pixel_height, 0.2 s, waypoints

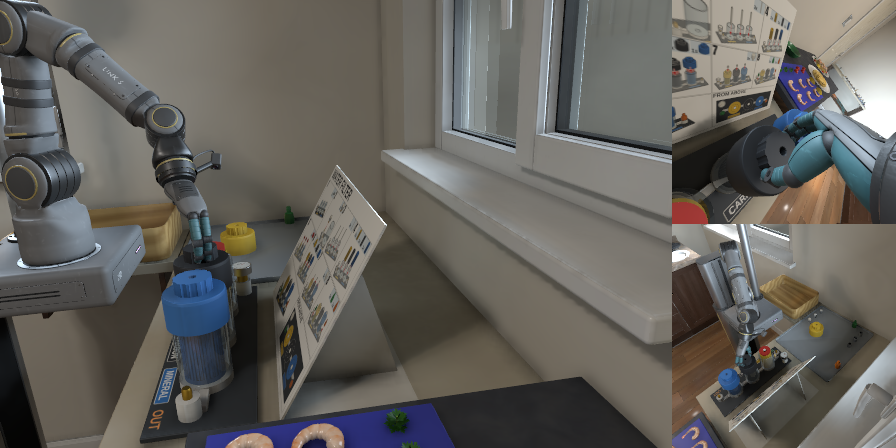R -235 268 765, 0 100 1, 43 1 -90, 46, tips 13 10 104, 17 69 105, 3 69 105. Base. Camera 449, -2 29 96, 100 5 0

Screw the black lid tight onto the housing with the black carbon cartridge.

R200249180499617500486t504528493i500480496m501491499 B501500500
